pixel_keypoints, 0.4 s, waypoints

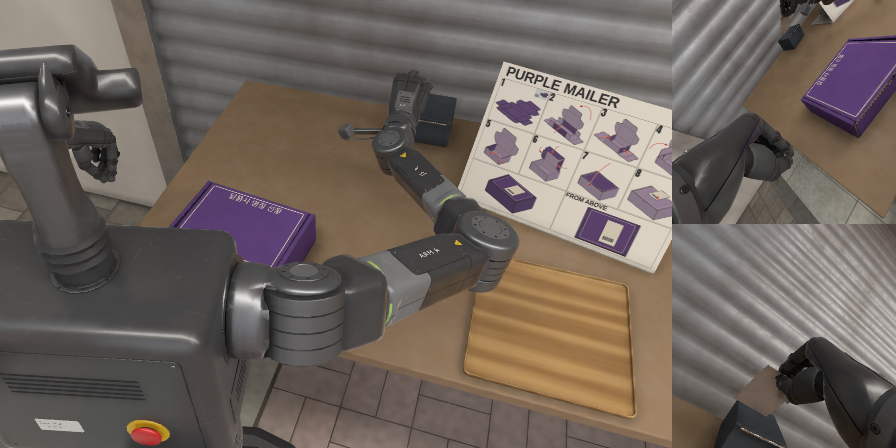R 153 -292 1209, 23 -27 94, 14 -94 -31, 0, tips 15 45 122, 20 53 126, 3 54 125, -12 45 119, -28 50 109. L -430 -91 1038, 0 67 74, -69 53 -49, 0, tips 14 -42 123, 21 -51 126, 4 -49 125, -13 -51 122, -28 -53 109. Base. Camera 1651, 1 -68 -74

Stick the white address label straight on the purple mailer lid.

R520323459528325465529306463t505531482i499477488m502489494r500500500l500501500 L250349500266430500276422500t501497500i500502499m501500500r500499500l500500500 B500500500
